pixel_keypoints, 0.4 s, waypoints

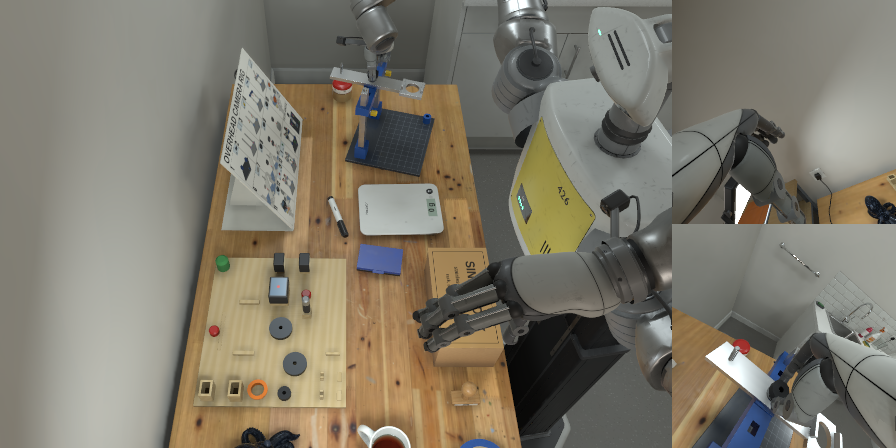R 101 -407 1523, 1 60 80, 19 -79 58, 12, tips 15 30 133, 17 67 135, 7 48 68, -11 47 60. L 148 111 624, -48 61 64, 86 17 48, 104, tips 9 10 133, 25 -112 135, 6 -113 135, -11 -113 131. Base. Camera 1229, 0 -59 -81

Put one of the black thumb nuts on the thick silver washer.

R539214500533275503539270496t507529489i505471488m500500500r500499500 L708559501 B500500500
